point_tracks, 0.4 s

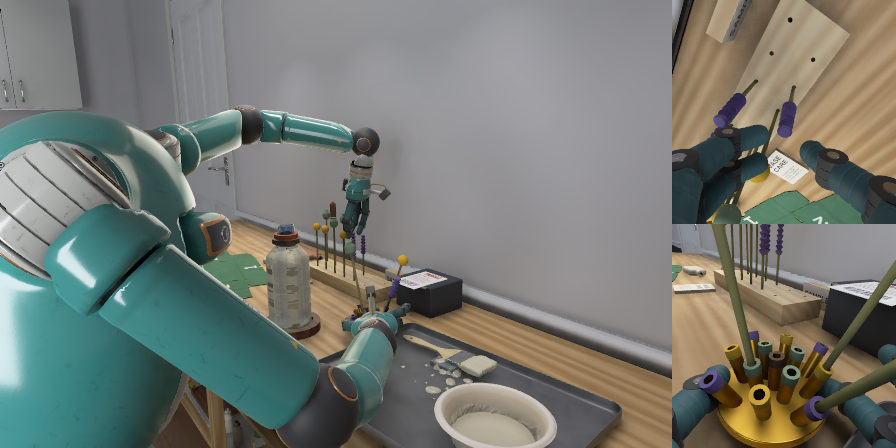R 82 204 1027, 6 1 100, 99 -15 -6, 85, tips 0 -49 148, 12 76 146, -12 29 147. L 44 17 1234, -12 93 36, -44 28 -86, 22, tips 0 20 146, 12 -19 146, -12 -19 146. Base. Camera 447, -3 -98 -21
0: (373.4, 328.0, 0.907)
1: (348.7, 319.7, 1.030)
2: (396.3, 312.8, 1.023)
3: (0.000, -0.049, 0.148)
4: (0.012, 0.076, 0.146)
5: (-0.012, 0.029, 0.147)
10: (357.8, 185.8, 1.191)
11: (348.3, 231.7, 1.216)
12: (354.9, 227.1, 1.253)
13: (0.000, 0.020, 0.146)
14: (0.012, -0.019, 0.146)
15: (-0.012, -0.019, 0.146)
base: (0.000, 0.000, 0.000)

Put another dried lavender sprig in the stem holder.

0: (373.3, 328.9, 0.908)
1: (352.1, 320.3, 1.030)
2: (392.6, 314.4, 1.025)
3: (0.000, -0.046, 0.149)
5: (-0.012, 0.016, 0.143)
10: (358.3, 196.9, 1.197)
11: (348.6, 242.5, 1.220)
12: (355.3, 237.9, 1.256)
